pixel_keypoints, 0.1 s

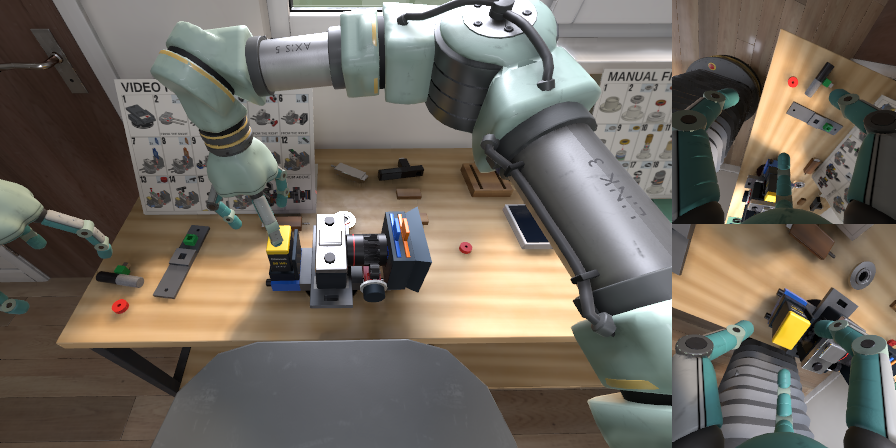R -118 -8 508, 10 65 76, 99 -8 -7, 78, tips 0 -47 147, 41 23 147, -41 24 146. L -406 57 446, 0 65 76, -78 -48 41, 111, tips 0 64 147, 55 -32 147, -55 -32 147. Base. Head -1 49. Camera 566, 0 -65 -76

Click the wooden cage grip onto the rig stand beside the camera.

R407404497401495499462489496i501500500m500500501 L155468507206522502243590510t500499500i498501500m502501500 B500500500
